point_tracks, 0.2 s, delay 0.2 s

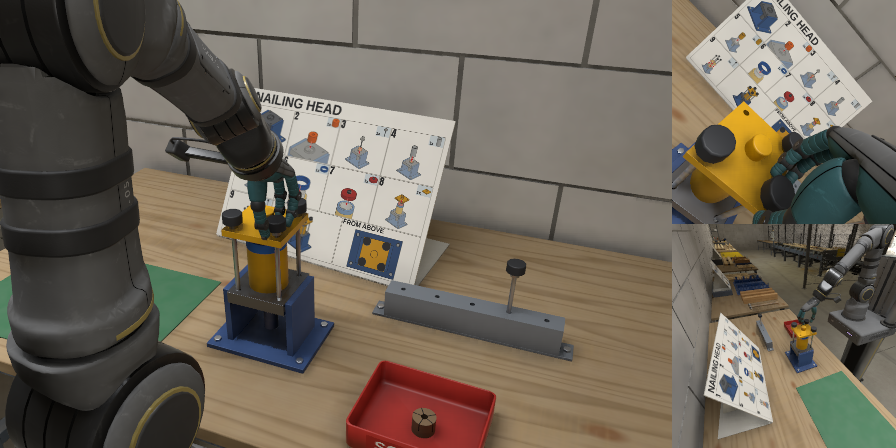R -81 0 815, -1 89 46, 46 -41 79, 31, tips 13 17 104, 20 61 106, 5 61 106. Base. Camera 605, 0 -88 -47
0: (269.9, 136.2, 0.760)
1: (262.9, 230.9, 0.795)
2: (283.6, 215.1, 0.835)
3: (0.013, 0.017, 0.104)
4: (0.020, 0.061, 0.106)
5: (0.005, 0.061, 0.106)
base: (0.000, 0.000, 0.000)

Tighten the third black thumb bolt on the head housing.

0: (270.2, 135.2, 0.760)
1: (274.2, 231.0, 0.793)
2: (274.6, 213.0, 0.838)
4: (0.020, 0.060, 0.106)
5: (0.005, 0.061, 0.105)
